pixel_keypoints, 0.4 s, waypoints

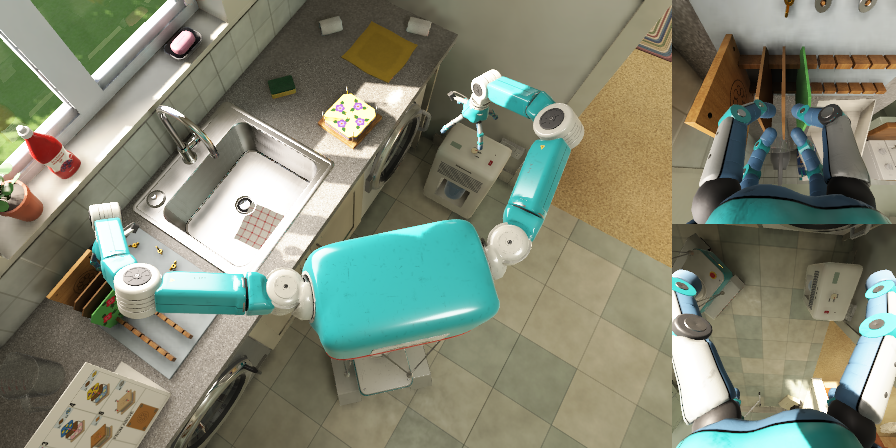R 445 -329 1519, 2 36 93, 96 -26 8, 126, tips 0 -92 109, 92 0 110, 0 93 110, -93 0 110. L -648 129 1313, -25 70 67, 93 0 35, 28, tips 0 21 123, 21 0 123, 0 -21 123, -21 0 123. Base. Camera 1438, -3 -35 -93

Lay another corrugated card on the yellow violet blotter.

Rt500500501i500500500m500500500r500500500 L274539523i500500499m500500499r499500500 B500500500
